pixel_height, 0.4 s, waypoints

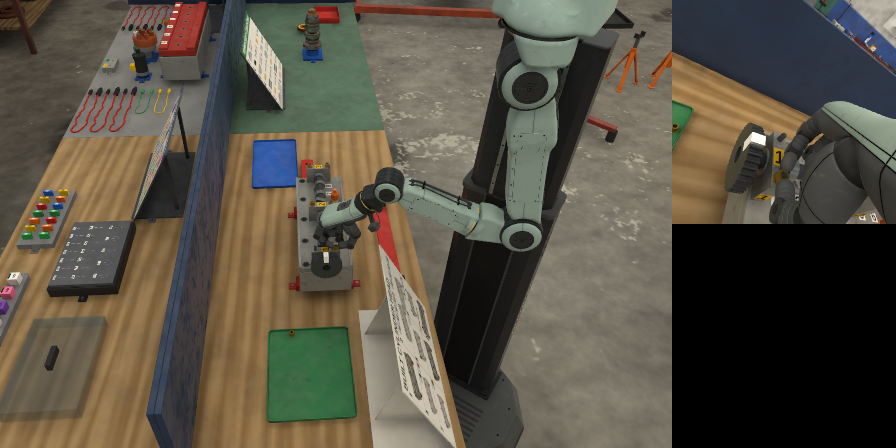R 19 1064 1078, -1 100 0, -96 -1 27, 1, tips 20 41 128, 26 70 131, 8 53 77, -13 51 67. Base. Camera 1247, 1 67 74, 100 -2 0

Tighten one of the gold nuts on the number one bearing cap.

R335247182500499499509t501495500i499506499m500500507r500497507 B500500501
